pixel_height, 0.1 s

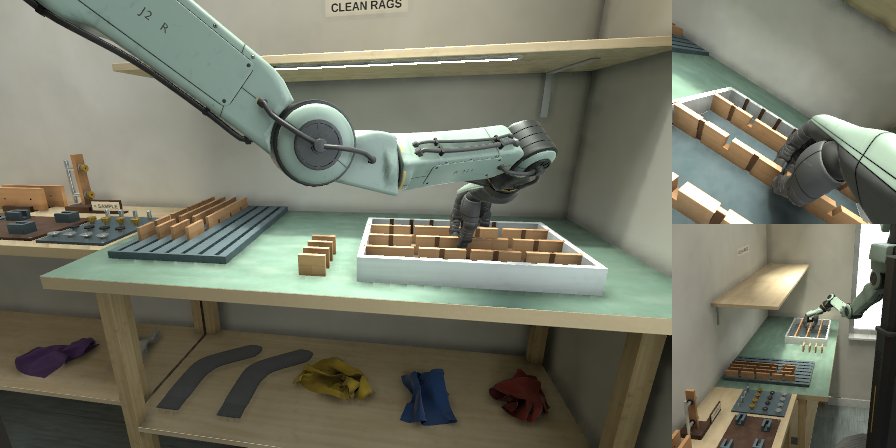R 269 248 713, -10 98 17, 14 -15 98, 7, tips 20 42 149, 31 69 149, 8 68 149, -13 45 71. Base. Camera 295, 0 28 96, 100 2 0

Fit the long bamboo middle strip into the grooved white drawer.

R461237051500500500506t500497499i500503500m500504500r500500500 B500500500
